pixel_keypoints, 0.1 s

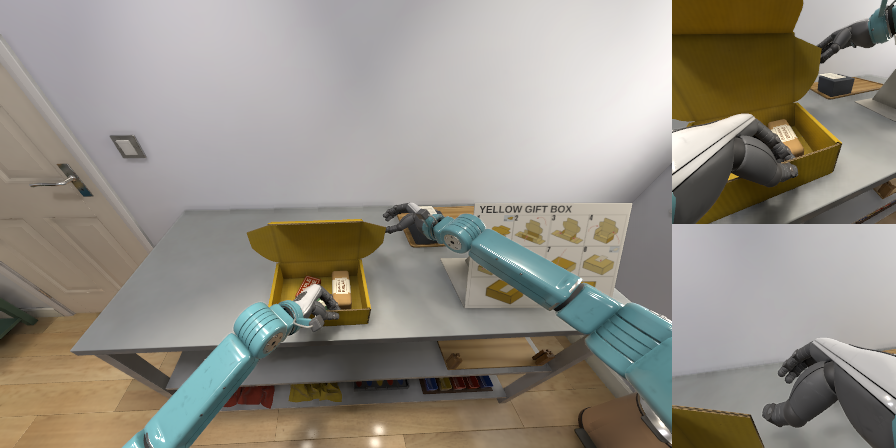R 151 -4 670, -75 29 60, 29 -67 68, 44, tips 15 17 125, 21 76 125, 4 76 125. L -4 222 565, 62 59 53, 5 63 -77, 0, tips 15 -39 125, 21 -53 125, 4 -54 125. Base. Camera 601, 0 -77 -64

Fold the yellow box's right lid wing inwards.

R588482481547510493550490483t500500500i500500500m500500500 L465601505498638499497623509t504471485i498519490m500509495 B500500500
